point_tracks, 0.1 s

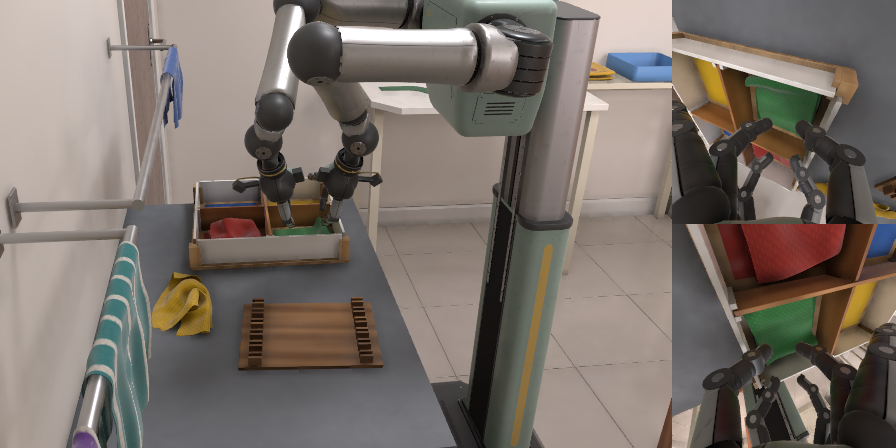R -107 -22 1614, 17 62 76, -14 -75 64, 26, tips 0 -23 145, 23 100 131, 0 21 147, -23 101 130. L -26 -26 1629, -32 65 69, 14 76 -64, 26, tips 0 23 145, 23 -103 129, 0 -21 147, -23 -101 130. Base. Camera 800, 3 -90 -44
0: (275.5, 177.7, 1.522)
1: (288.7, 221.0, 1.599)
2: (286.6, 206.0, 1.629)
3: (0.000, -0.023, 0.145)
4: (0.023, 0.100, 0.131)
5: (0.000, 0.021, 0.147)
6: (-0.023, 0.101, 0.130)
10: (341.1, 174.9, 1.546)
11: (325.1, 219.0, 1.615)
12: (322.4, 203.9, 1.644)
13: (0.000, 0.023, 0.145)
14: (0.023, -0.103, 0.129)
15: (0.000, -0.021, 0.147)
16: (-0.023, -0.101, 0.130)
base: (0.000, 0.000, 0.000)

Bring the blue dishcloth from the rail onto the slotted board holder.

0: (273.3, 168.3, 1.523)
1: (286.9, 213.9, 1.595)
2: (284.9, 199.9, 1.626)
4: (0.023, 0.104, 0.128)
6: (-0.023, 0.103, 0.129)
10: (340.2, 165.9, 1.547)
11: (325.0, 212.3, 1.609)
12: (322.2, 198.2, 1.641)
14: (0.023, -0.102, 0.129)
16: (-0.023, -0.103, 0.129)
